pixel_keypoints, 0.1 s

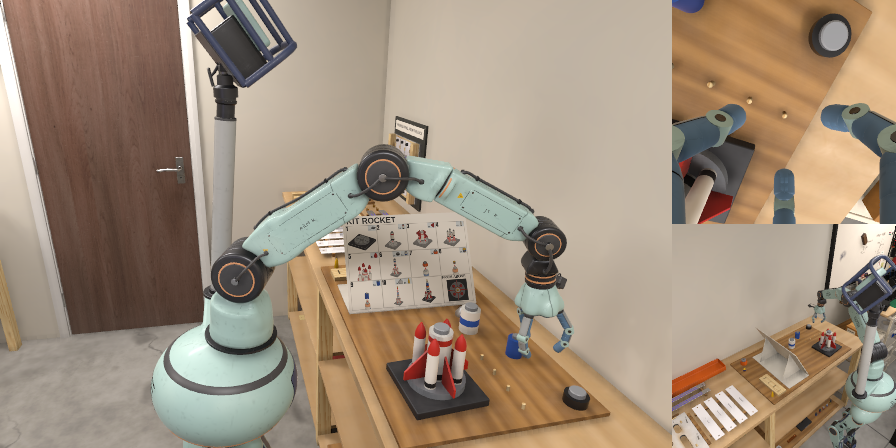R 443 263 981, 11 94 34, 15 32 -94, 65, tips 0 -41 147, 35 20 147, -35 20 147. Base. Camera 1595, 2 -94 -34

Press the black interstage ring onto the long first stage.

R721624509708678509736712503t500500500i501500500m500500500 B500500500
